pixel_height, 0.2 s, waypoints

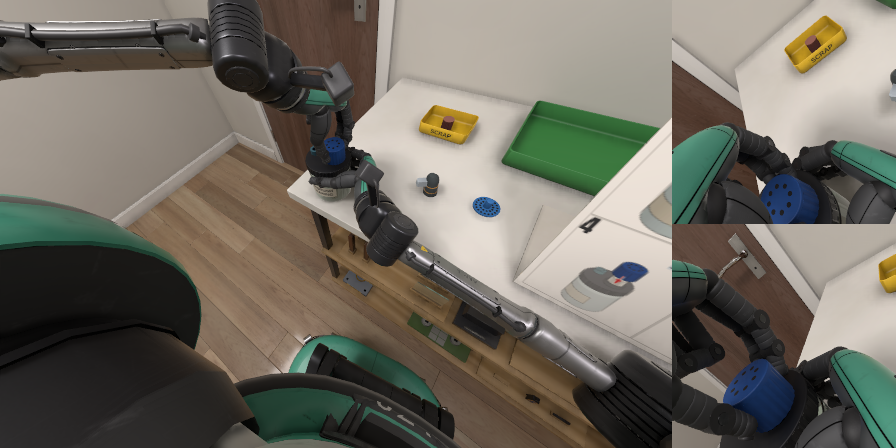R -44 325 352, -79 25 57, 58 -1 81, 84, tips 15 -3 124, 21 100 126, 4 92 126, -13 92 121, -28 94 107. L -32 275 340, -1 100 0, -56 -1 -83, 33, tips 15 -24 124, 24 -71 125, 5 -71 125, -10 -41 57, -21 -40 52. Base. Head 26 46. Camera 394, -8 84 54, 100 10 0

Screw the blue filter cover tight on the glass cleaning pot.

R329164070499500500485t503551494i499479503m500487499r500496500l500501500 L333149118499549499486t504458481i497525492m500523490r500500500l500500500 B500500500 E499499
